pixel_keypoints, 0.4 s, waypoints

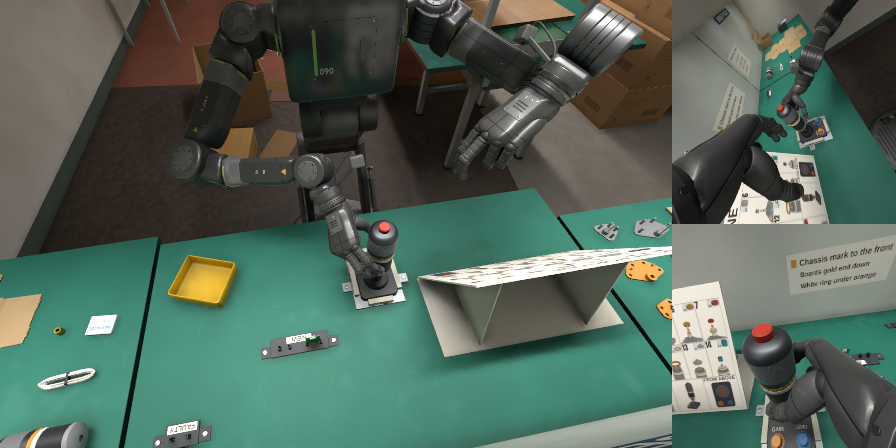R 89 64 691, 71 49 50, -15 80 -58, 63, tips 15 8 125, 24 86 126, 6 86 125, -10 40 66, -22 40 59. L 266 -113 588, 2 59 81, 91 -35 23, 75, tips 15 -2 124, 23 -92 125, 6 -92 125, -10 -40 66, -22 -39 59. Base. Camera 734, -2 -59 -81

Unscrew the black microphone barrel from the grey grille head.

R515472546553528486529558515t500504500i499495500m500495500r500500500l501499501 L672319500666395502622420499t500500500i500500500m500500500l500500499 B500500500
